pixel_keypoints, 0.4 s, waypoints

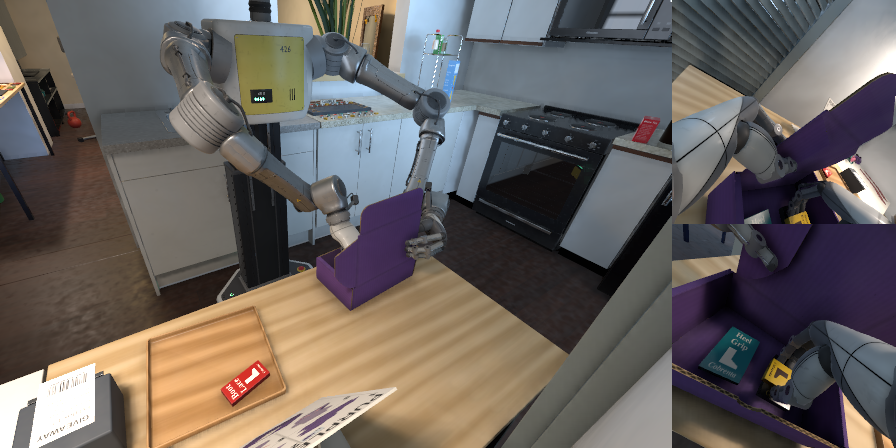R 50 133 853, -5 85 53, 58 46 -67, 34, tips 14 24 134, 25 74 135, 6 74 135, -12 74 131. L 193 58 798, -84 39 -36, -53 -48 71, 3, tips 15 -27 134, 25 -46 133, 6 -47 132, -11 -52 132. Base. Camera 1397, 5 -84 -53

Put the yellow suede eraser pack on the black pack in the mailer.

R520517500510561504524580496t499495500i500507500m500508500r500507500 L605504500571529496575534503t499469489i495508496m498511492r500500500 B500500500
